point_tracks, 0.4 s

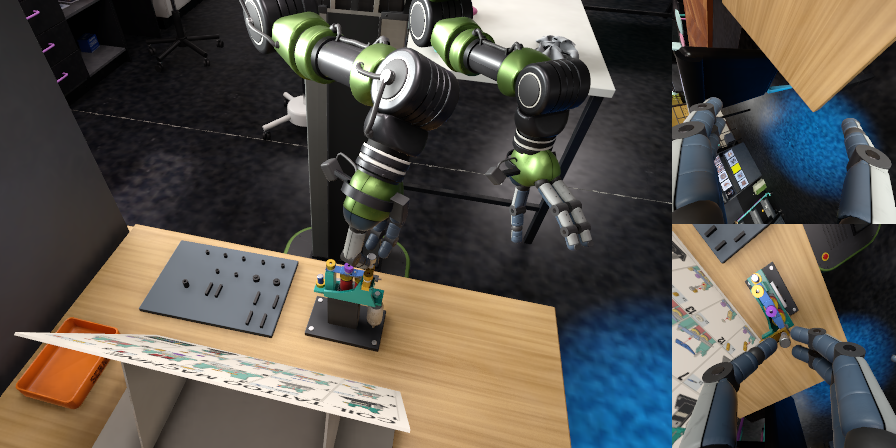R 50 41 623, 3 66 75, 63 -60 50, 15, tips 0 -16 145, 12 16 147, -12 16 146. L 339 20 713, 20 98 6, -21 -1 98, 126, tips 0 75 145, 12 -74 147, -12 -74 147. Base. Camera 1533, 1 -69 -72
0: (373.1, 191.5, 0.533)
1: (362.7, 259.5, 0.614)
2: (377.2, 244.2, 0.631)
3: (0.000, -0.016, 0.145)
4: (0.012, 0.016, 0.147)
5: (-0.012, 0.016, 0.146)
10: (530.9, 162.7, 0.706)
11: (515.9, 233.9, 0.784)
12: (577.6, 237.7, 0.642)
13: (0.000, 0.075, 0.145)
14: (0.012, -0.074, 0.147)
15: (-0.012, -0.074, 0.147)
base: (0.000, 0.000, 0.000)

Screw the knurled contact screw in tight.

0: (379.6, 193.5, 0.533)
1: (373.1, 260.0, 0.616)
2: (369.0, 247.6, 0.630)
3: (0.000, -0.009, 0.145)
4: (0.012, 0.008, 0.147)
5: (-0.012, 0.010, 0.146)
10: (530.8, 163.0, 0.706)
11: (515.9, 234.1, 0.784)
12: (577.5, 238.0, 0.642)
